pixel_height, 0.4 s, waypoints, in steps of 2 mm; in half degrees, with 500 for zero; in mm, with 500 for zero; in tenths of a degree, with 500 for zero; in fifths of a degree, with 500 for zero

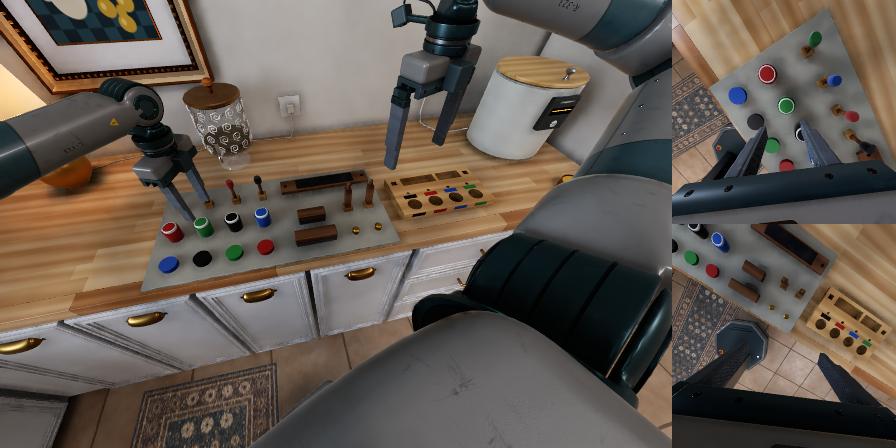R 159 278 425, 0 100 0, 81 0 59, 128. L -358 453 439, 0 100 0, 17 0 99, 62. Base. Head -36 50. Camera 1503, 0 77 64, 100 0 0

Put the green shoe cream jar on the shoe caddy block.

R415148613500500500500 L195215498500469500500
